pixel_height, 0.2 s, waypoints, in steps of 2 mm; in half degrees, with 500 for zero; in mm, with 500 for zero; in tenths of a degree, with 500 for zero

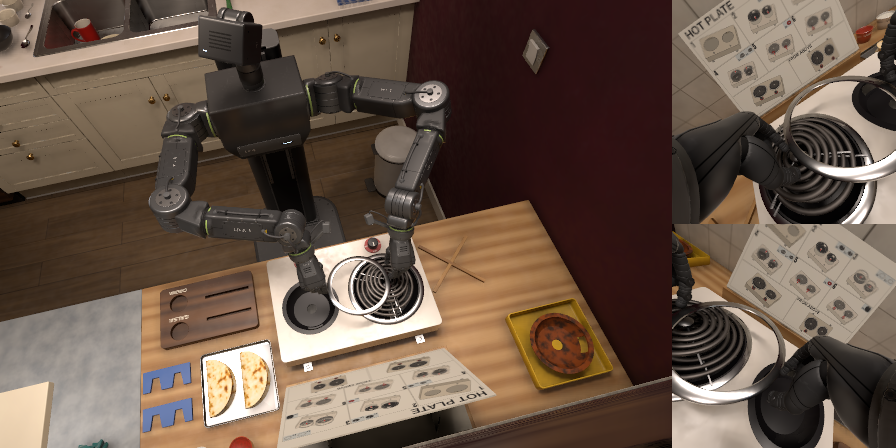R -89 1014 406, 18 97 13, 23 8 -97, 14, tips 13 21 104, 12 59 105, 5 37 63, -8 34 56, -18 33 50. L 84 1015 444, -21 98 4, -21 -9 97, 14, tips 13 -21 105, 13 -58 105, 5 -36 63, -9 -34 56, -18 -33 50. Base. Camera 2030, -5 87 50, 100 6 0

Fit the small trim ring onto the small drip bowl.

R301287508501499500499t500500500i502498500m500500500r500500500l501500499 L365273508499501501499t500500500i501501500m500500500r500500500l500500500 B500500500
